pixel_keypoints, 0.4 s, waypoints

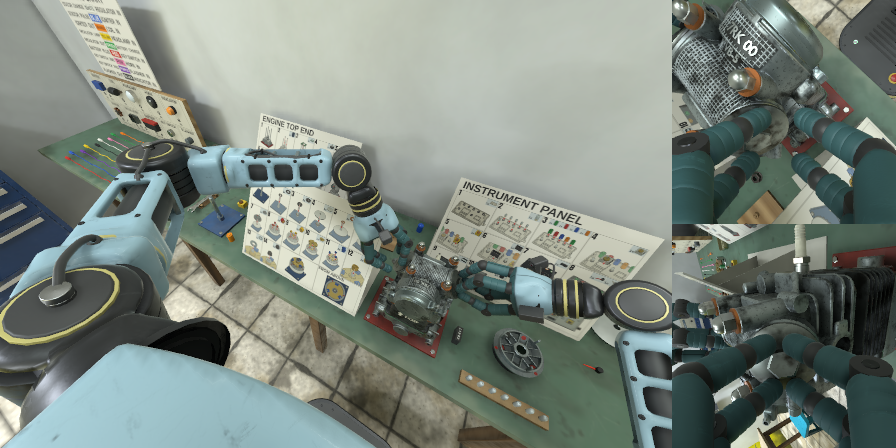R 257 123 496, -73 4 68, 42 81 41, 3, tips 18 -13 130, 19 7 129, -19 9 129, -19 -9 129. L 117 74 533, 42 78 47, -90 44 8, 15, tips 19 14 131, 19 -16 132, -19 -26 133, -19 14 131. Base. Head 31 49. Camera 1466, 0 -66 -75

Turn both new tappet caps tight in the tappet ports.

R698602516620582511624597514t501501501i500503501m500500501r500498501 L527493547537562541554551541t500500499i500498501m500516497r500500500 B500500500
